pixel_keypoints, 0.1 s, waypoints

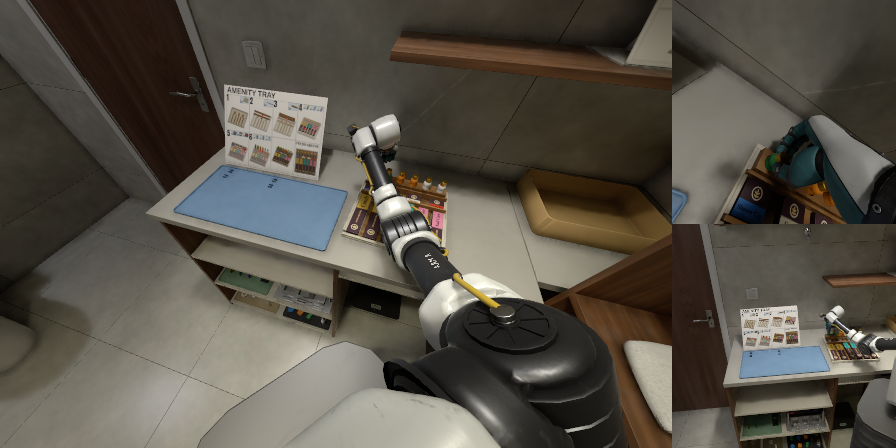R 152 -212 837, -4 64 77, 34 -72 61, 12, tips 15 34 125, 21 61 125, 4 60 123, -10 40 66, -22 39 59. Base. Head -32 47. Camera 579, 2 -65 -76

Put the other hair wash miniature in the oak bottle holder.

R546369502538417505540413497t499500500i500499500m500499500r500500500l500500500 B500500500 E501500
